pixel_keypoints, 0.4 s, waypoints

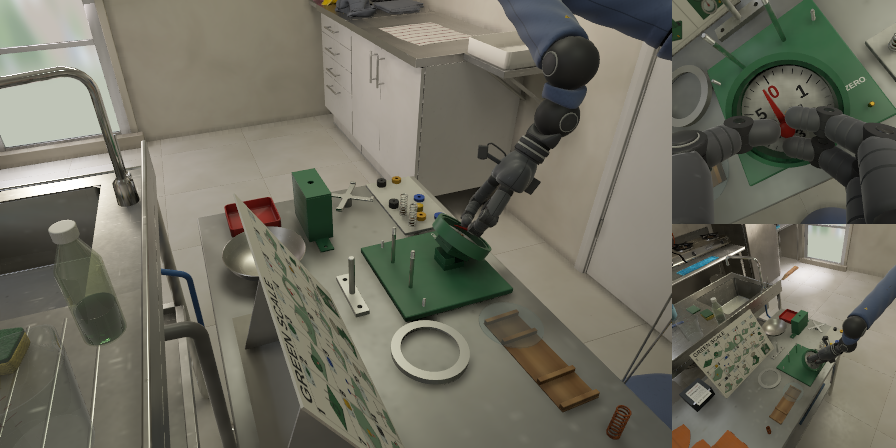R 270 13 975, -51 80 32, 21 -24 95, 2, tips 0 -15 159, 15 10 160, -15 10 160. Base. Camera 650, -3 -83 -55

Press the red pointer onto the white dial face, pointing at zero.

R668435501631511505630507499t500502499i500498499m500498499
